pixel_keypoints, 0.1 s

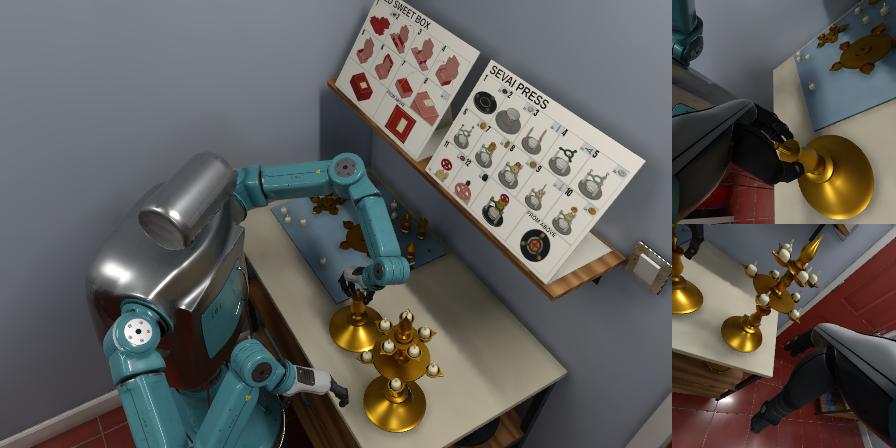R -47 371 1183, 0 71 71, 99 -9 8, 96, tips 15 -12 123, 21 106 124, 4 106 125. L 58 190 1494, 1 71 71, 76 46 -47, 34, tips 16 -21 125, 24 -70 126, 7 -71 125. Base. Camera 1347, -1 -71 -71

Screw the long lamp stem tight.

R475717500 L522560501533607506509601496t501501500i500497500m500499500 B500500500
